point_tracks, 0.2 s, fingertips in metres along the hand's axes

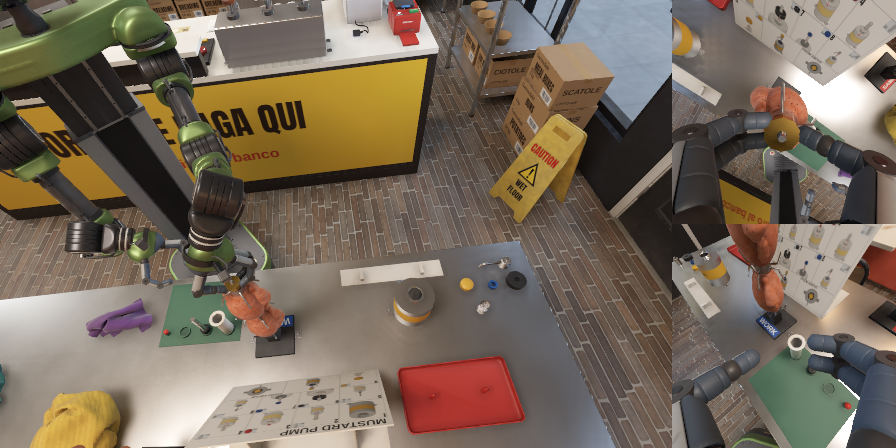R -413 135 881, 70 68 21, -56 71 -43, 46, tips 0 -32 130, 12 31 130, -12 31 130. L -219 137 715, 20 68 70, -83 50 -26, 23, tips 0 20 127, 12 -19 129, -12 -20 129. Base. Camera 1830, -8 -56 -82
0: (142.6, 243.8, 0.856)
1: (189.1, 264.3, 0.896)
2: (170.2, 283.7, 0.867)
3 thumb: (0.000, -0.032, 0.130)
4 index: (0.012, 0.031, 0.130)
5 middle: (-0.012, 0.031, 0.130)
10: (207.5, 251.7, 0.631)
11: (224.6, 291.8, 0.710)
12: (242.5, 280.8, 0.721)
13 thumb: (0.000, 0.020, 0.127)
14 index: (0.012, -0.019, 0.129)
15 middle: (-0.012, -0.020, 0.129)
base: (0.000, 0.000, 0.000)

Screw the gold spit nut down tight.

0: (142.4, 243.7, 0.856)
1: (188.9, 264.2, 0.896)
2: (170.0, 283.5, 0.867)
3 thumb: (0.000, -0.033, 0.130)
4 index: (0.012, 0.030, 0.130)
10: (207.1, 251.1, 0.631)
11: (226.9, 289.5, 0.711)
12: (239.2, 282.2, 0.718)
13 thumb: (0.000, 0.018, 0.126)
14 index: (0.012, -0.017, 0.128)
15 middle: (-0.012, -0.018, 0.129)
